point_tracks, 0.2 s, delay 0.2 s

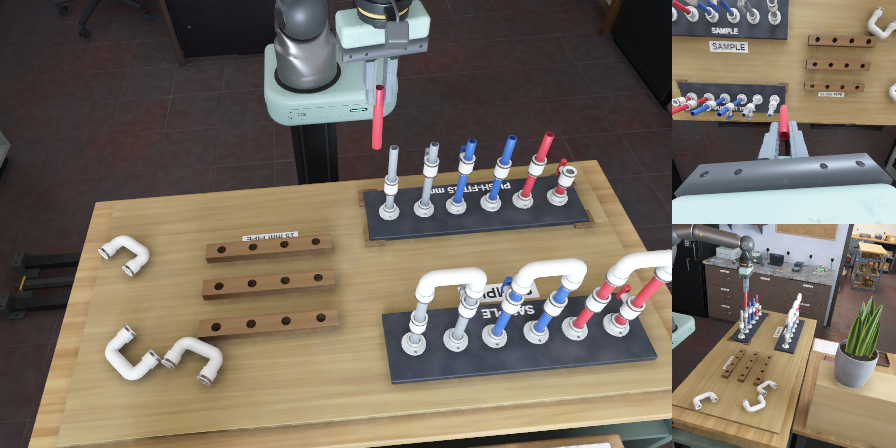R 61 -187 703, 3 60 80, -98 18 -9, 13. Base. Camera 803, -4 -60 -80
0: (381.7, 13.0, 0.608)
1: (389.2, 90.5, 0.705)
2: (366.6, 94.0, 0.702)
base: (0.000, 0.000, 0.000)

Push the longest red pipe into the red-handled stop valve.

0: (462.5, 2.6, 0.617)
1: (455.2, 82.0, 0.712)
2: (441.2, 82.3, 0.713)
